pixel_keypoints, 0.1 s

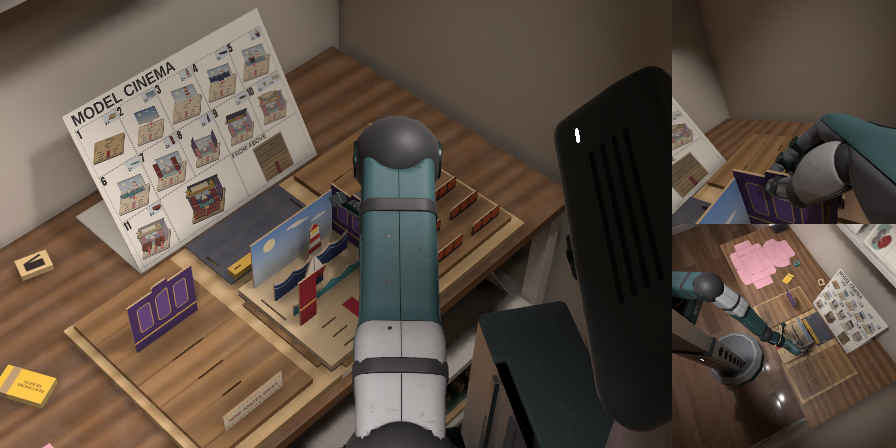R 38 -36 1736, -51 3 86, 70 -57 43, 0, tips 16 39 124, 21 55 125, 4 54 126. Base. Camera 1380, 0 -69 -73

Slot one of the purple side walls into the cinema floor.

R562461500516473499528459501t500495500i500505500m500505500
